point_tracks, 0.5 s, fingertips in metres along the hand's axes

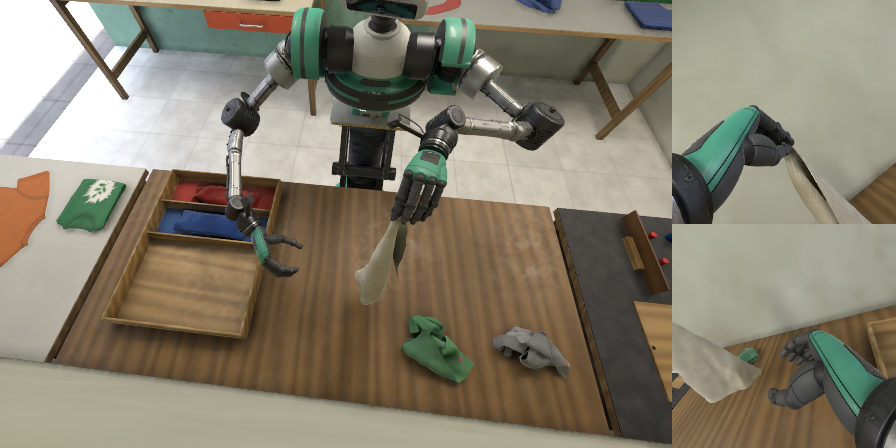R -113 94 843, 92 27 28, -12 88 -47, 55, tips 15 12 124, 21 82 125, 4 82 125, -13 82 122, -28 84 109. L 124 -18 580, -31 91 26, 28 -17 94, 0, tips 15 -46 124, 23 -54 127, 3 -49 127, -13 -47 121, -27 -49 110. Base. Camera 962, 1 -48 -88
0: (252.4, 245.7, 0.809)
1: (297.2, 244.5, 0.861)
2: (292.5, 269.0, 0.826)
3 thumb: (0.015, 0.012, 0.124)
4 index: (0.021, 0.082, 0.125)
5 middle: (0.004, 0.082, 0.125)
6 ring: (-0.013, 0.082, 0.122)
7 little: (-0.028, 0.084, 0.109)
10: (422.9, 153.1, 0.548)
11: (399.2, 212.8, 0.589)
12: (398.4, 214.3, 0.570)
13 thumb: (0.015, -0.046, 0.124)
14 index: (0.023, -0.054, 0.127)
15 middle: (0.003, -0.049, 0.127)
16 ring: (-0.013, -0.047, 0.121)
17 little: (-0.027, -0.049, 0.110)
base: (0.000, 0.000, 0.000)

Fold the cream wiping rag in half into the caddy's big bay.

0: (257.0, 242.2, 0.809)
1: (301.6, 241.2, 0.860)
2: (297.0, 265.7, 0.826)
3 thumb: (0.015, 0.013, 0.125)
10: (434.5, 151.8, 0.550)
11: (402.4, 207.8, 0.595)
12: (400.0, 208.3, 0.577)
13 thumb: (0.019, -0.076, 0.107)
14 index: (0.019, -0.033, 0.117)
15 middle: (0.005, -0.038, 0.120)
16 ring: (-0.013, -0.046, 0.121)
